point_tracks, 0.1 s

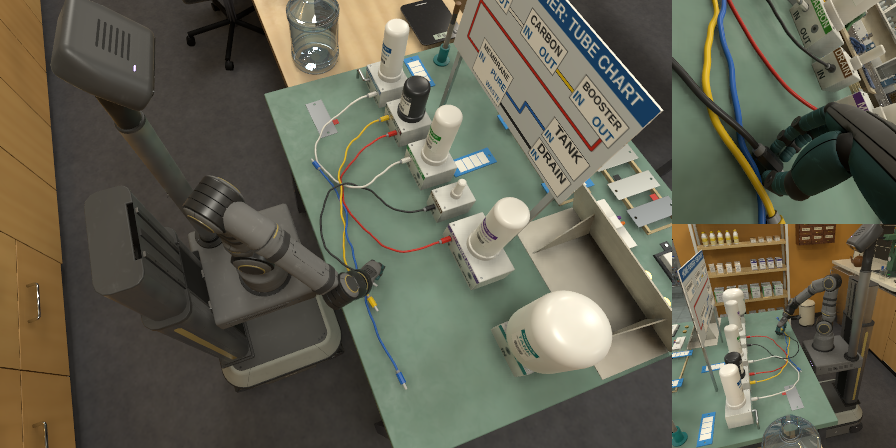R 91 147 1065, 13 47 87, 64 -71 28, 18, tips 12 24 104, 20 55 105, 5 56 105. Base. Camera 1043, 0 -41 -91
0: (367.1, 261.8, 0.960)
1: (365.5, 285.1, 1.059)
2: (374.6, 274.0, 1.070)
3: (0.012, 0.024, 0.104)
4: (0.020, 0.055, 0.105)
5: (0.005, 0.056, 0.105)
base: (0.000, 0.000, 0.000)

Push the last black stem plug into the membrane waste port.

0: (366.8, 261.9, 0.960)
1: (365.9, 284.3, 1.060)
2: (373.6, 274.8, 1.069)
3: (0.012, 0.027, 0.104)
4: (0.020, 0.052, 0.105)
5: (0.005, 0.052, 0.105)
